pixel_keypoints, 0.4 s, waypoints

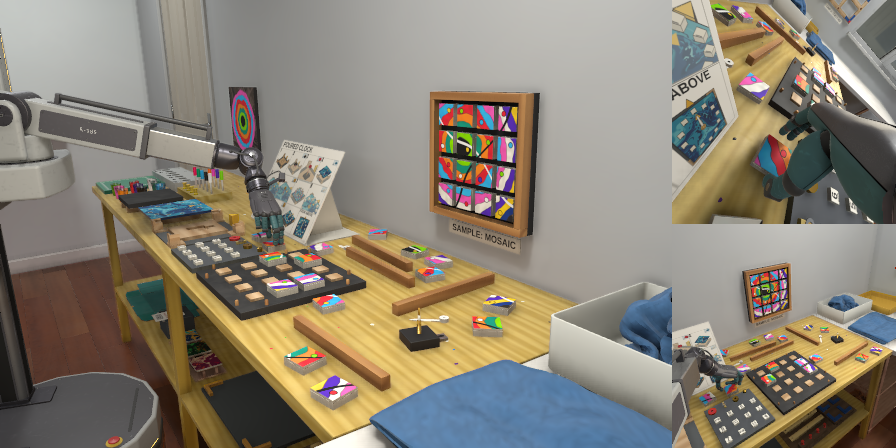R -175 37 1614, 5 96 27, 42 22 -88, 63, tips 15 8 122, 24 85 123, 6 86 123, -9 31 78, -18 32 70. Base. Camera 1289, -4 -96 -26

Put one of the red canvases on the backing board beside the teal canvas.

R434463502434521499442530506t500505500i500490500m500492500r500500500l500500500 B500500500
